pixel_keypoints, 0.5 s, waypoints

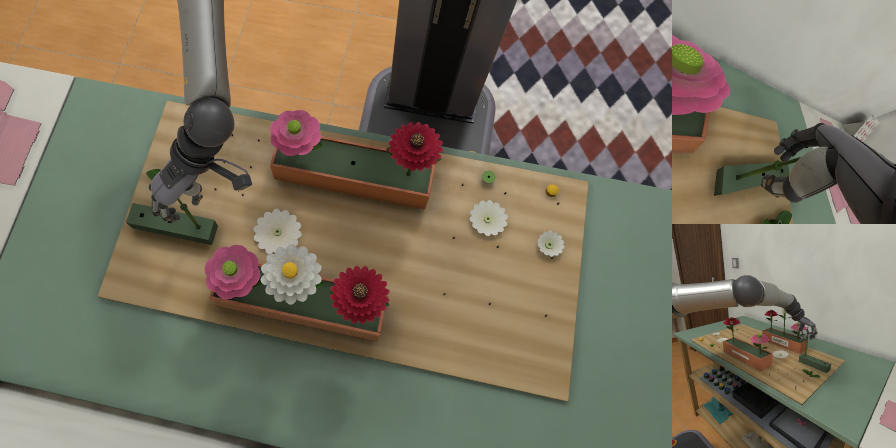R -255 -29 998, 1 32 95, -84 51 -17, 28, tips 13 19 105, 20 59 105, 5 60 105, -8 34 56. Base. Camera 1859, -1 -32 -95

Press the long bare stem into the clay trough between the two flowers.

R329432501358465500340482502t500507500i500495500m500493500r500500500
